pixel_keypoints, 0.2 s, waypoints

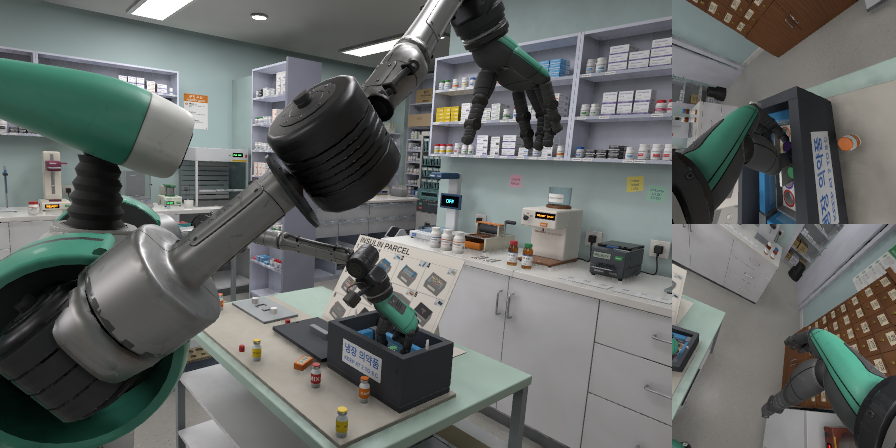R 239 -123 658, -5 99 15, 92 -1 38, 96, tips 15 -12 123, 21 106 124, 4 106 125, -13 107 122, -28 104 102. L 125 283 1004, -10 88 46, -91 -27 31, 6, tips 16 -31 124, 16 -60 126, 7 -45 63, -10 -43 56, -22 -42 51. Base. Camera 523, 4 -99 -15

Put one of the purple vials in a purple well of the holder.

R672242500 L563624510551689502559693504t501489497i501511497m500500500r501501501l500500500 B500500500
